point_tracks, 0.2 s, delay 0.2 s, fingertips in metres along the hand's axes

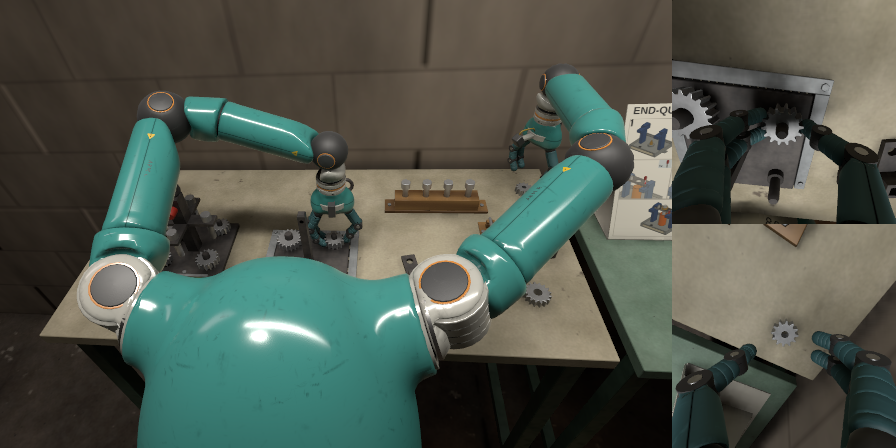R 475 -126 1028, 7 71 71, -45 -61 65, 61, tips 0 -40 145, 12 38 147, -12 38 146. L -2 31 949, 5 72 70, 100 -2 -5, 36, tips 0 26 145, 12 -27 146, -12 -26 147. Base. Camera 1571, -7 -72 -70
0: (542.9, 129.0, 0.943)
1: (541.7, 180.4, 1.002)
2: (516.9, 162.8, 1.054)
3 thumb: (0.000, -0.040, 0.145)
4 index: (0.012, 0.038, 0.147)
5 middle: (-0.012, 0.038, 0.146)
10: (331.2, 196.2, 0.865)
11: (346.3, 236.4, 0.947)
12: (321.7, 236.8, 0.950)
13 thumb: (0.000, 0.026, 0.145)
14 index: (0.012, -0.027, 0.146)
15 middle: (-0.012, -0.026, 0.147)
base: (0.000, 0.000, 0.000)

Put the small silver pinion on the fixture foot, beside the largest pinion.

0: (541.2, 132.0, 0.949)
1: (539.1, 182.3, 1.009)
2: (516.5, 165.8, 1.058)
3 thumb: (0.000, -0.035, 0.145)
4 index: (0.012, 0.033, 0.147)
5 middle: (-0.012, 0.033, 0.146)
10: (331.3, 196.5, 0.867)
11: (343.1, 236.6, 0.950)
12: (325.2, 236.9, 0.952)
13 thumb: (0.000, 0.003, 0.136)
14 index: (0.012, -0.007, 0.141)
15 middle: (-0.012, -0.007, 0.141)
